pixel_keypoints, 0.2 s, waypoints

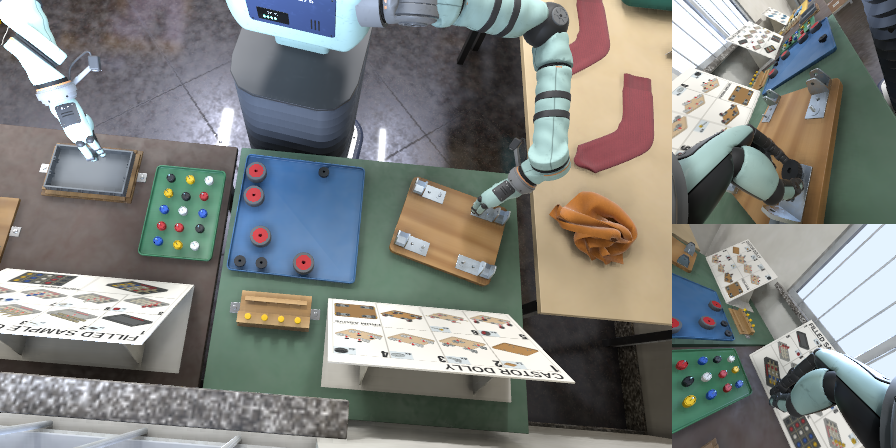R -469 -141 915, 0 47 88, 38 81 -44, 0, tips 12 34 104, 18 42 105, 4 41 105. L 353 -42 1123, -6 32 95, 83 -51 22, 11, tips 13 -23 104, 12 -57 105, 5 -37 61. Base. Camera 1065, 6 -32 -94

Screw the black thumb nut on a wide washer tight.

R233330500263387500264398500t500504499i500497499m500499500 L662444500647472497639474502t500495499i501507498m500500498 B500500500
